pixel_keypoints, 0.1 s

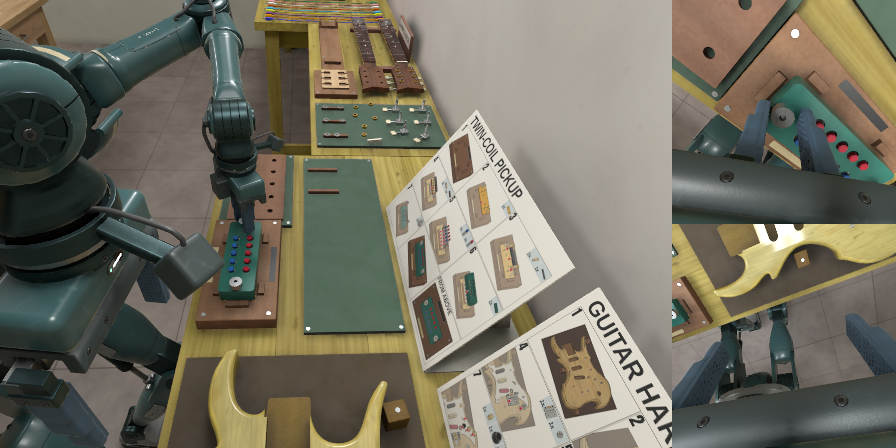R -163 99 334, -5 73 68, -7 68 -73, 110. L -172 -8 806, -5 73 68, 56 59 -59, 27. Base. Camera 1471, 5 -73 -68

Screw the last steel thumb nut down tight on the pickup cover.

R234527500 L401414500418500508398486492 B500500500
